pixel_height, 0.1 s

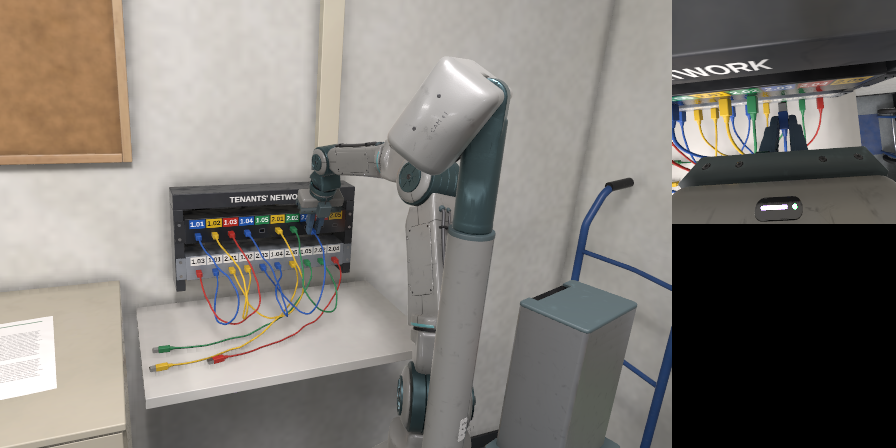R -40 429 1329, -16 91 39, 93 1 37, 13. Base. Camera 660, 2 30 96, 100 -5 0

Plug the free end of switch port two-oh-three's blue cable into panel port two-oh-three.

R311228232500500500487 B500500500
